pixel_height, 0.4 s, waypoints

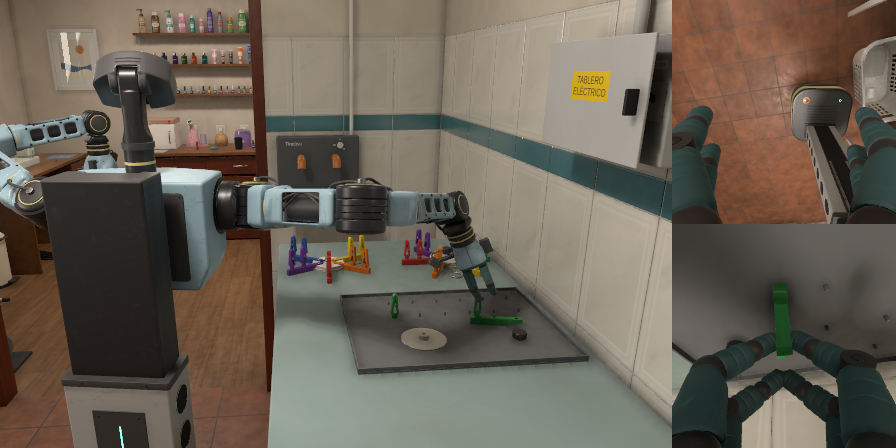R 341 499 1129, 41 91 -4, 13 -2 99, 4, tips 18 -10 129, 19 10 130, -19 4 127, -19 -5 128. L -660 357 1466, 0 100 0, 100 0 -8, 112, tips 19 66 131, 19 -66 131, -19 -66 131, -19 66 131. Base. Camera 582, 0 28 96, 100 1 0

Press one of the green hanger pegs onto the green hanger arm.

R484297069500500500496t501530480i500455460m500464467r500537466 L105200225500500500500 B500500500
